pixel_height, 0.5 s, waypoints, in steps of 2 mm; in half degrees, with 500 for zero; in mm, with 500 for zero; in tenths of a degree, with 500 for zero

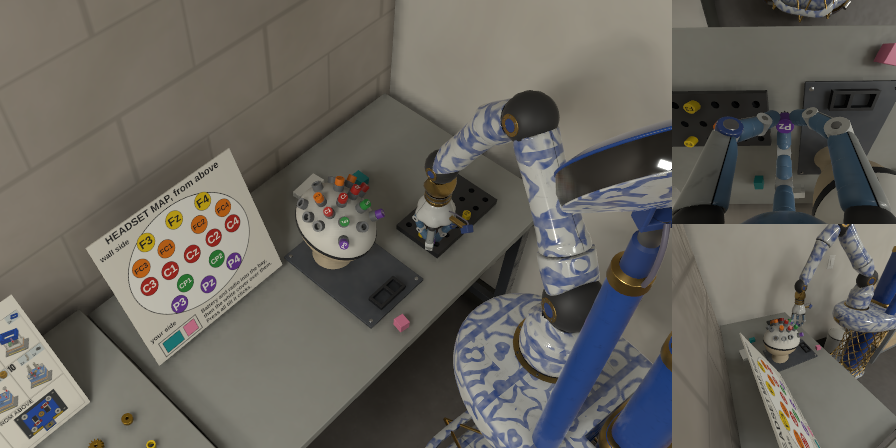R 215 1477 1107, 0 100 0, -96 0 -27, 14, tips 0 -14 146, 13 8 146, -14 8 146. Base. Camera 2331, -1 79 61, 100 1 0

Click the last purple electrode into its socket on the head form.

R431237427500500500486t500519489i476486483m523486484 B468532500
